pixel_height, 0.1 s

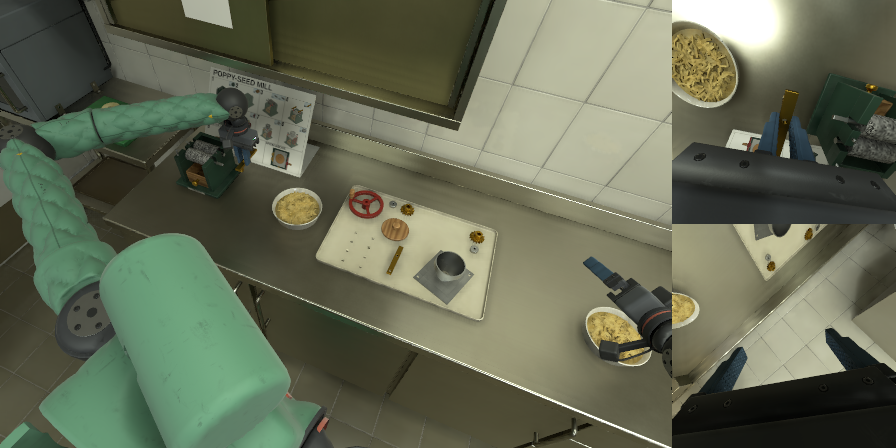R 544 585 338, 12 50 86, -78 -49 39, 110. L -258 833 908, 1 100 0, -93 1 37, 15. Base. Camera 999, 4 79 62, 100 -5 0

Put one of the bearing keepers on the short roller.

R611283415 L227150175501501501485 B500500500
